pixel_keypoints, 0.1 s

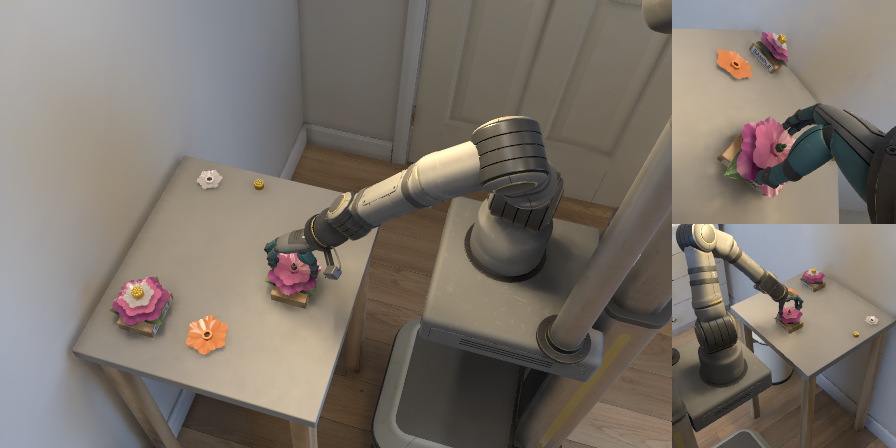R -80 81 1258, -1 59 81, -96 -24 17, 65, tips 13 0 104, 18 77 105, 3 78 105. Base. Camera 1131, 0 -59 -81

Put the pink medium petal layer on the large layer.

R454507499479572499435554500t500499500i500500500m500501500 B500500500
